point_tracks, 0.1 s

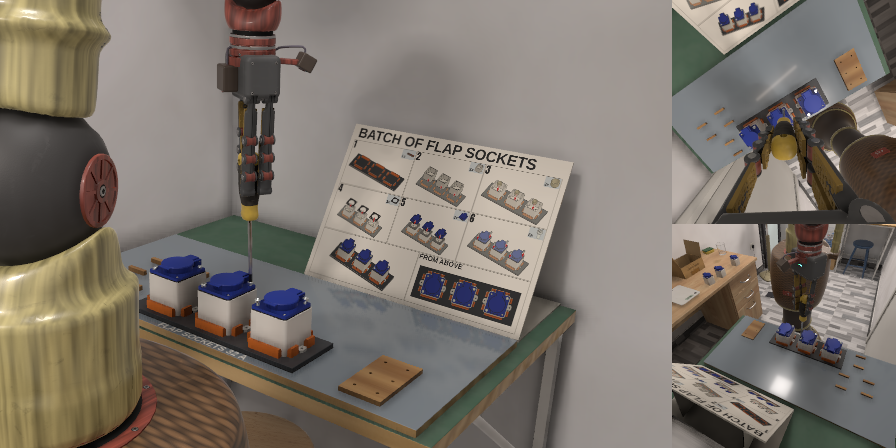R -124 -68 1165, -5 95 31, 44 30 -84, 31. Camera 559, 5 -95 -31
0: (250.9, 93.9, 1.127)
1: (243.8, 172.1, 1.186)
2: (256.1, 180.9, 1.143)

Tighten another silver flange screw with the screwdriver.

0: (250.5, 95.6, 1.128)
1: (251.4, 174.4, 1.185)
2: (247.4, 181.8, 1.146)
